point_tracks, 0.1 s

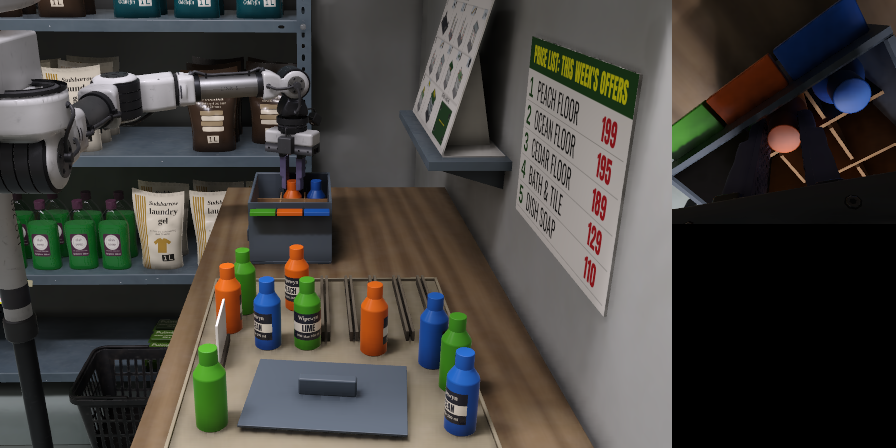R -97 -90 1618, -2 94 34, 94 13 -32, 23. Base. Camera 587, 1 -94 -34
0: (291.5, 129.5, 1.577)
1: (282.9, 181.5, 1.625)
2: (300.5, 183.7, 1.611)
base: (0.000, 0.000, 0.000)

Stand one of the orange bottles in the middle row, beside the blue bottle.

0: (291.6, 129.5, 1.578)
1: (280.7, 181.2, 1.627)
2: (302.9, 184.0, 1.609)
